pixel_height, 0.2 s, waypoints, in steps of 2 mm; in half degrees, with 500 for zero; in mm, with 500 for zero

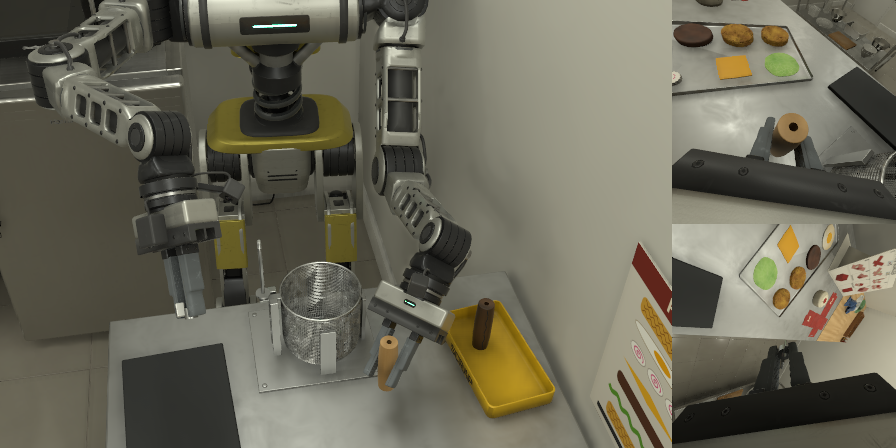R -174 733 696, 18 71 -68, 71 -58 -41, 14. L 66 949 771, -44 64 -63, -82 0 57, 26. Camera 1891, 0 65 76, 100 0 0

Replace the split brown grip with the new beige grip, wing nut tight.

R189305579501500500486 L366343494500500500490
